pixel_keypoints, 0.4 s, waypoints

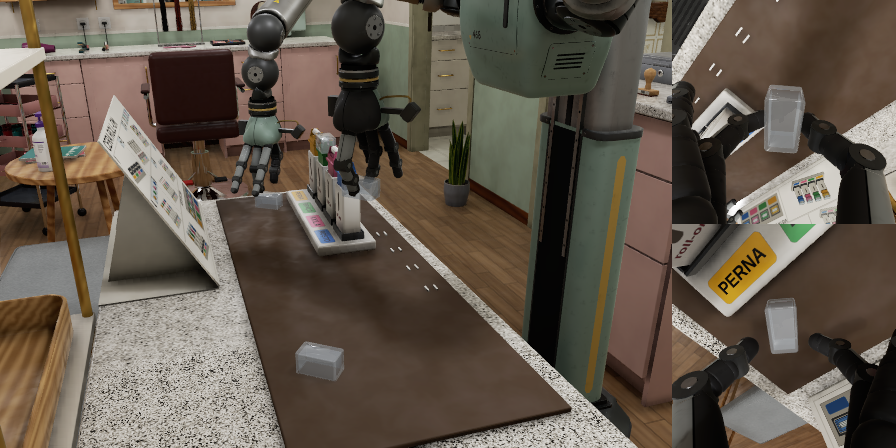R -151 -95 1350, 2 93 36, -35 35 -87, 45, tips 0 -32 145, 23 99 132, 0 30 147, -23 103 129. L 39 -67 972, 3 93 36, -55 32 -77, 24, tips 0 21 144, 23 -82 144, 0 -21 147, -23 -87 141. Base. Camera 1231, -3 -93 -37

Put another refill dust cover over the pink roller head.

R427354500438427502423442498t500500500i500505496m500500500r500500500 L508271585503380592517376572t500472485i500500500m500544474r500498498 B500500500
